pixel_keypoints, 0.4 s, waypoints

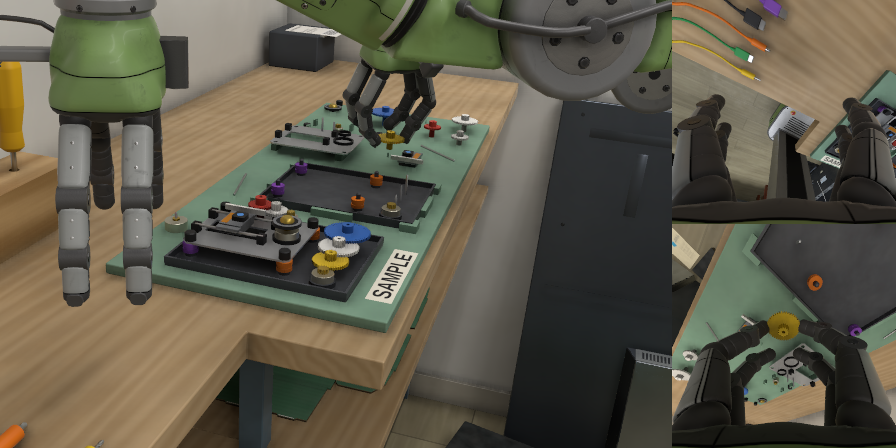R 64 -127 1055, -13 83 54, -89 14 -43, 29, tips 18 -22 147, 18 23 146, -18 19 145, -18 -18 145. L -149 6 546, -6 91 40, -15 -40 90, 126, tips 18 74 147, 18 -74 147, -18 -74 147, -18 74 147. Base. Camera 374, 6 -92 -40

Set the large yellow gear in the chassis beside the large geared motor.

R565246435559380436536383442t500503499i500495499m500500499r500500499 L274253500 B500500500
